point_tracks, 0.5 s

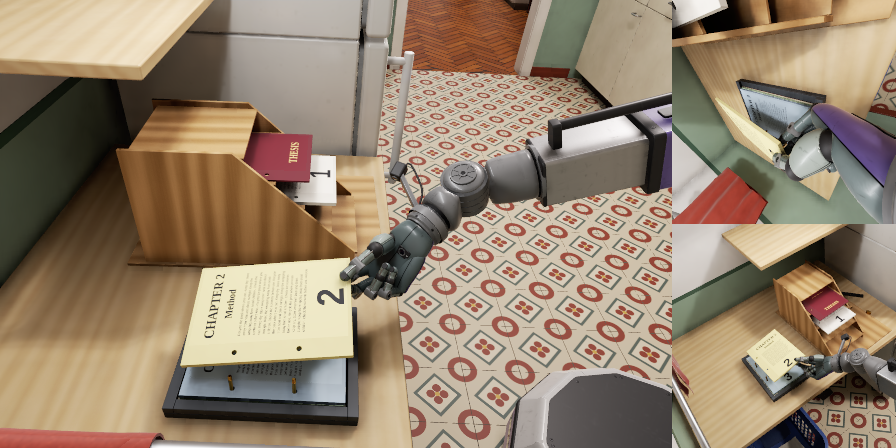R 13 74 648, -67 26 -69, -32 74 59, 2, tips 15 39 122, 23 58 122, 6 54 122, -8 29 64, -17 31 56. Base. Camera 576, 4 -79 -62
0: (396.0, 250.8, 0.731)
1: (347.2, 272.1, 0.641)
2: (341.7, 283.3, 0.654)
3: (0.015, 0.039, 0.122)
4: (0.023, 0.058, 0.122)
5: (0.006, 0.054, 0.122)
6: (-0.008, 0.029, 0.064)
7: (-0.017, 0.031, 0.056)
base: (0.000, 0.000, 0.000)

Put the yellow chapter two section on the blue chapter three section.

0: (384.5, 265.0, 0.730)
1: (332.8, 288.5, 0.642)
2: (328.2, 298.2, 0.653)
3: (0.013, 0.058, 0.113)
4: (0.023, 0.052, 0.120)
5: (0.006, 0.050, 0.120)
6: (-0.008, 0.029, 0.063)
7: (-0.017, 0.031, 0.057)
